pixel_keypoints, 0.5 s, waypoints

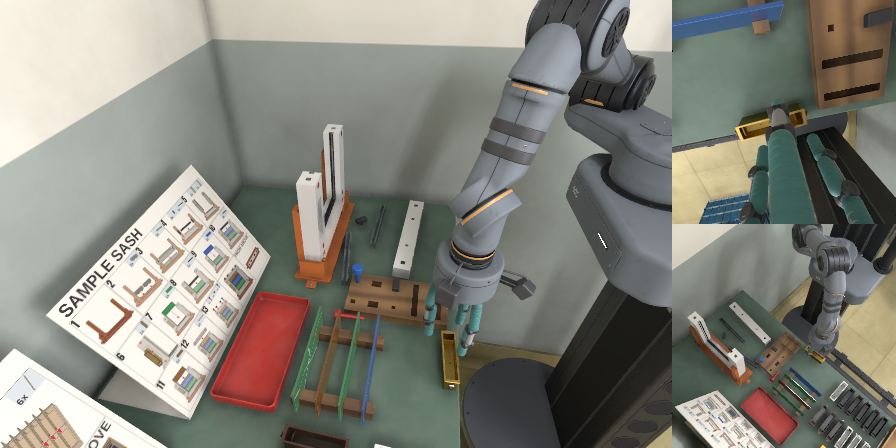R 213 200 727, 3 77 64, -34 -60 73, 61. Base. Camera 1468, -3 -77 -64

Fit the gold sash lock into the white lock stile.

R632616488632706488607653489 B500500500
